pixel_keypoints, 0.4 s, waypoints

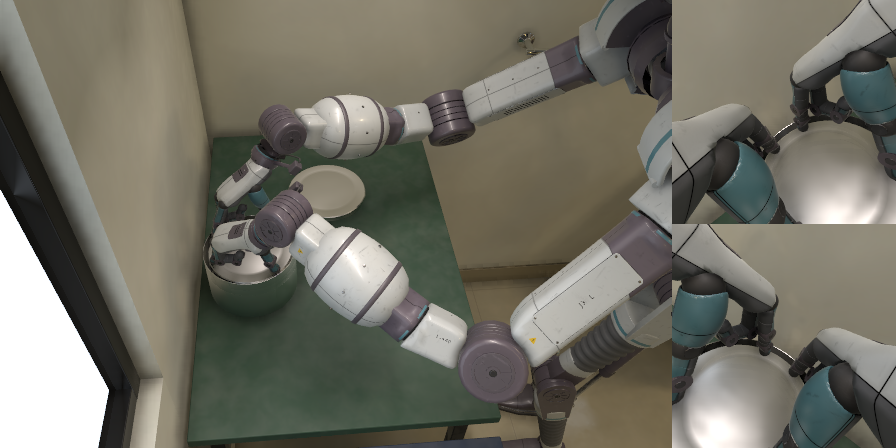R -206 14 1377, 5 79 61, -95 22 -21, 80, tips 21 -10 153, 21 126 153, 9 54 93. L -199 83 1312, 2 56 83, 99 13 -11, 79, tips 22 9 153, 22 -125 154, 9 -54 93. Base. Camera 1141, 0 -69 -72

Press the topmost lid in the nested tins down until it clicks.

R400436494428496494387509495t501501500i501498501m500500500 L397504493430555494383546494t500501500i499497499m500500500 B500500500
